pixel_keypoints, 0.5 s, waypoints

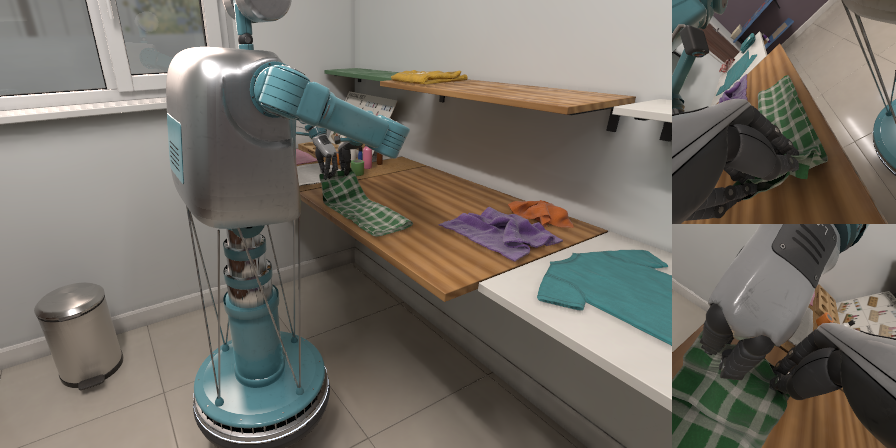R 37 -187 1508, 2 91 42, -34 -38 86, 0, tips 16 43 124, 22 52 126, 4 45 124. L -33 -169 1469, 2 91 41, -64 -30 71, 0, tips 14 -38 125, 21 -48 125, 3 -48 126. Base. Camera 1328, -2 -91 -41

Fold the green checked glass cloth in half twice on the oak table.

R510370497511421496509418497t504536479i495472485m502489493 L490373496t507461479i497524487m503515492
